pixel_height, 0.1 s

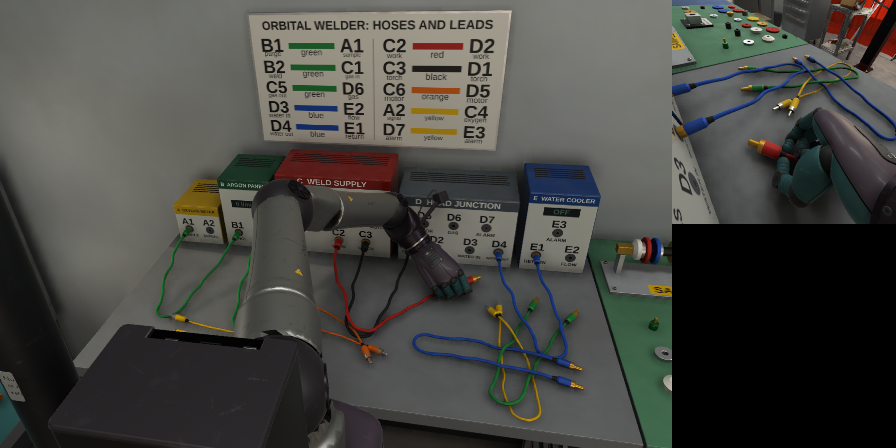R 237 760 940, 46 87 19, 39 0 -92, 0, tips 17 35 106, 19 56 107, 6 43 70, -10 40 62, -21 39 56. Base. Camera 761, -3 53 85, 100 5 0

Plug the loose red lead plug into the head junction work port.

R461281021500500500501t500502499i500498499m500500499r500501498l500500499 B500500500
